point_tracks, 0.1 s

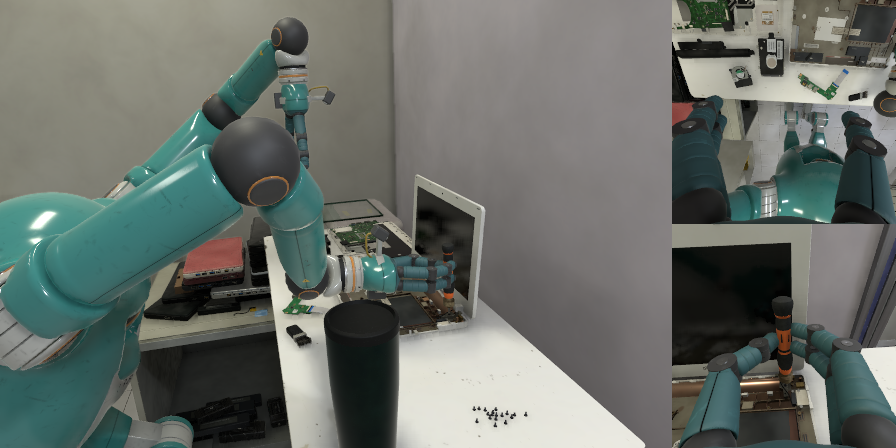R 184 77 761, 99 -4 15, 15 27 -95, 9, tips 0 -13 145, 12 13 146, -12 13 146. L -76 -142 941, 6 95 30, 20 28 -94, 126, tips 0 75 145, 12 -74 147, -12 -74 147. Camera 411, -6 -95 -30
0: (374.4, 271.7, 0.743)
1: (439.7, 264.8, 0.774)
2: (446.2, 271.0, 0.747)
3: (0.000, -0.013, 0.145)
4: (0.012, 0.013, 0.146)
5: (-0.012, 0.013, 0.146)
10: (294.1, 96.8, 0.905)
11: (303.5, 160.8, 0.872)
12: (295.1, 151.2, 1.010)
13: (0.000, 0.075, 0.145)
14: (0.012, -0.074, 0.147)
15: (-0.012, -0.074, 0.147)

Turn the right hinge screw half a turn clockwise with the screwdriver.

0: (375.7, 273.3, 0.744)
1: (441.8, 267.2, 0.771)
2: (446.3, 271.6, 0.752)
3: (0.000, 0.011, 0.132)
4: (0.012, -0.006, 0.136)
5: (-0.012, -0.007, 0.137)
10: (294.1, 96.8, 0.905)
11: (303.6, 160.8, 0.872)
12: (295.2, 151.2, 1.009)
